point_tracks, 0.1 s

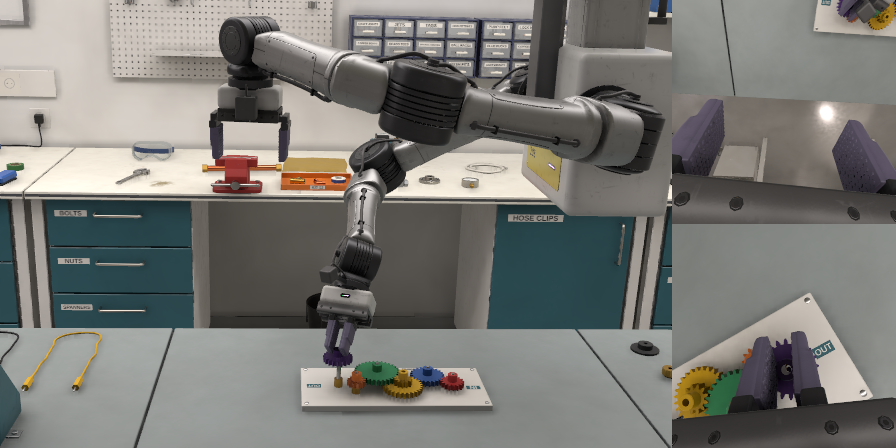R 2 219 1538, -23 87 -43, -95 -11 29, 16. L -136 -116 1357, -3 96 29, 100 5 -6, 94. Camera 746, 2 -96 -29
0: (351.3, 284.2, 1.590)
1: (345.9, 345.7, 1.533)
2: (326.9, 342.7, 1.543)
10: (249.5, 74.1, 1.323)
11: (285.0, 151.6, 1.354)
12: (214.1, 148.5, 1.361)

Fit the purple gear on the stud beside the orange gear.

0: (352.2, 286.1, 1.591)
1: (342.6, 347.0, 1.537)
2: (332.1, 345.3, 1.543)
10: (249.8, 74.1, 1.323)
11: (285.4, 151.5, 1.354)
12: (214.5, 148.4, 1.361)
